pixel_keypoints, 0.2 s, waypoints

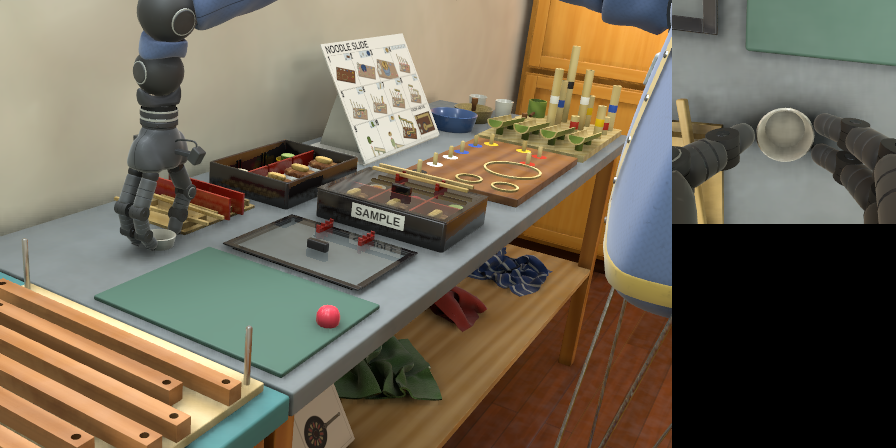R -295 8 1312, -8 93 35, -50 27 -83, 53, tips 0 -39 177, 15 37 179, -15 37 178. Camera 520, 8 -93 -35

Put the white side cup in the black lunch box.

R324407501336502498311518504t500505500i500494499m500495500
